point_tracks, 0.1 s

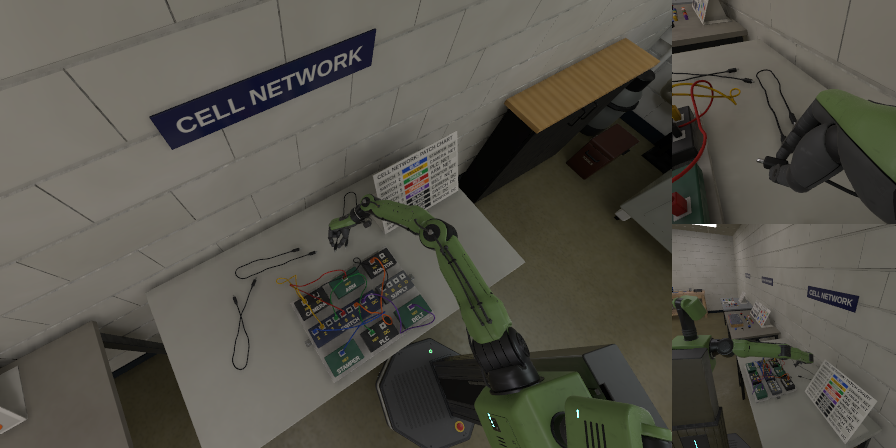R 0 80 1251, -13 84 53, -98 -20 7, 1, tips 16 35 124, 16 57 126, 7 44 64, -10 42 57. Base. Camera 2116, 2 -42 -91
0: (339.2, 217.5, 1.188)
1: (337.6, 243.9, 1.251)
2: (332.3, 242.8, 1.252)
3: (0.016, 0.035, 0.124)
4: (0.016, 0.057, 0.126)
5: (0.007, 0.044, 0.064)
6: (-0.010, 0.042, 0.057)
base: (0.000, 0.000, 0.000)

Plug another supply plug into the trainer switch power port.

0: (339.8, 215.0, 1.166)
1: (337.8, 241.9, 1.229)
2: (332.7, 240.8, 1.230)
3: (0.016, 0.042, 0.122)
4: (0.017, 0.050, 0.123)
5: (0.007, 0.044, 0.065)
6: (-0.010, 0.043, 0.057)
